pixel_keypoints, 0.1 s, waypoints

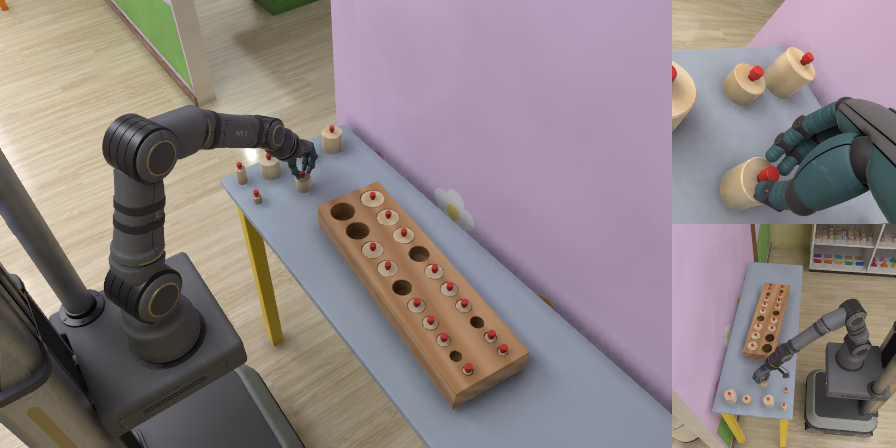R -78 -122 1319, 4 68 74, 61 -60 52, 15, tips 13 26 105, 20 54 105, 5 54 106. Base. Camera 939, -4 -68 -74

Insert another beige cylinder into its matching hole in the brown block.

R461361502462426504469417500t500506500i500495500m500494500 B500500500
